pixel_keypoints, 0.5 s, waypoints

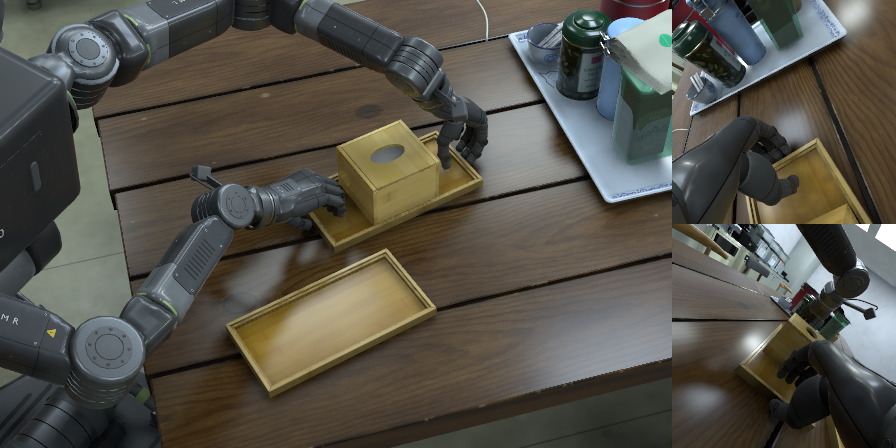R -33 -18 1793, 35 43 83, 69 -72 8, 30, tips 15 25 124, 21 69 126, 4 70 125, -12 70 122, -28 72 109. L 203 -109 1867, -7 78 63, -86 27 -43, 30, tips 15 -25 124, 21 -69 125, 4 -70 126, -12 -70 121, -28 -72 109. Camera 2077, -5 -68 -73

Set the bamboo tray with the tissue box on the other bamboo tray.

R459424502478490502496462502t500500500i500500500m500499501r500500500l500500500 L622316497603411498622402496t500500500i499500500m500501499r500501500l500499500
